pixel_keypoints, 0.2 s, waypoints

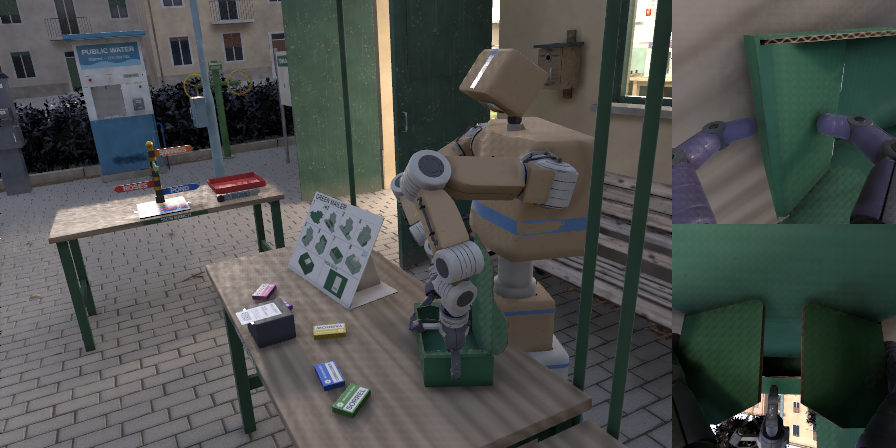R 297 282 1378, 0 88 -47, 99 -5 -9, 126, tips 0 -90 136, 0 88 137. L 268 320 1174, 10 80 59, 5 -60 80, 48, tips 0 35 131, 0 -30 131. Base. Camera 800, -8 -94 -33

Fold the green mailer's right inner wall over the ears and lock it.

R603591500581654500635652500t500501501i500498501 L616652501612690497616722501t500498500i500500500 B500500500
